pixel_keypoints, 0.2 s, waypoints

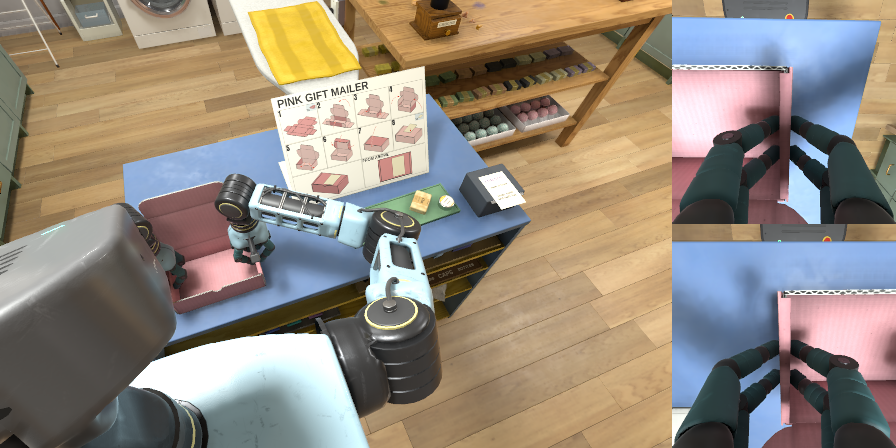R -196 70 880, -2 56 83, -93 28 -22, 4, tips 18 -9 130, 19 11 130, -19 11 130, -19 -9 131. L -384 128 838, -2 56 83, -94 28 -21, 4, tips 19 11 131, 19 -9 131, -19 -9 131, -19 11 131. Base. Camera 1627, 2 -56 -83

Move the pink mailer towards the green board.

R410504507423543505416545507t500511495i500480490m500480490r500522488 L314546507331585508339581506t500485493i500522488m500522488r500479489 B500500500
